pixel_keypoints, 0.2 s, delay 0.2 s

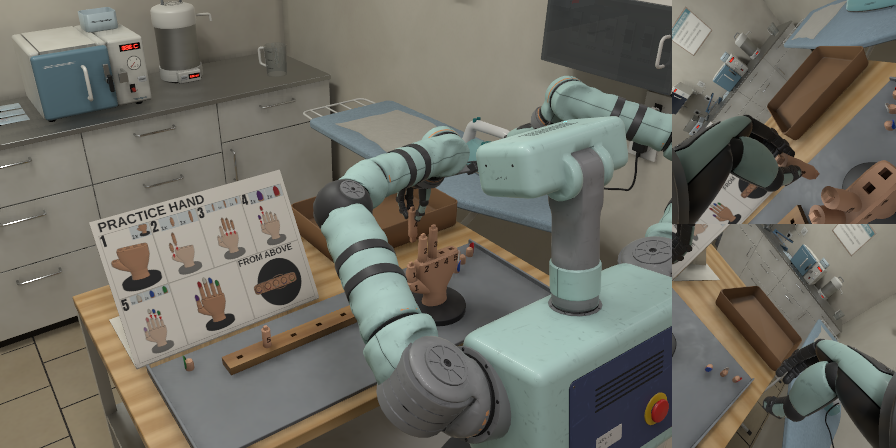R 388 -121 1437, 3 87 49, -61 -37 70, 28, tips 13 19 104, 18 60 105, 3 60 105. L 160 -20 1367, 2 88 48, 52 40 -75, 10, tips 13 -28 104, 18 -51 105, 3 -51 105. Base. Camera 881, -3 -87 -49

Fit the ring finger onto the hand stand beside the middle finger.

R683336500687421498668409502t500500500i500500500m500501500 L608412491608496495602489489t500489497i500506498m500505498
